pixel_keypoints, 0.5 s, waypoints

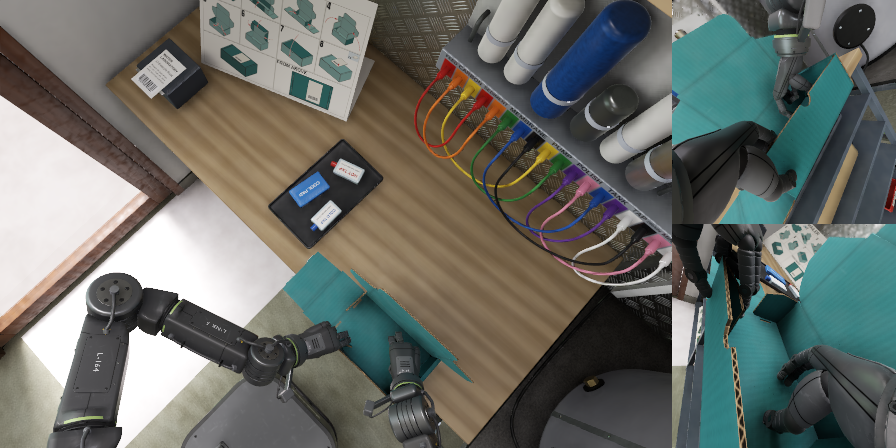R 133 295 1003, 3 18 98, 0 -98 18, 39, tips 13 13 104, 20 64 105, 6 64 105, -8 34 55, -18 33 50. L -7 263 990, 21 14 97, -92 35 15, 18, tips 14 -32 101, 19 -73 107, 5 -52 102, -8 -33 51, -18 -33 46. Base. Camera 1059, 0 -22 -98

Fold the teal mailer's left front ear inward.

R562703515556709515556675513t509502501i500500500m500500500r500500500l500500500 L485684495493675495502671497t501489497i500505498m500505499r500500497l500500498 B500500500
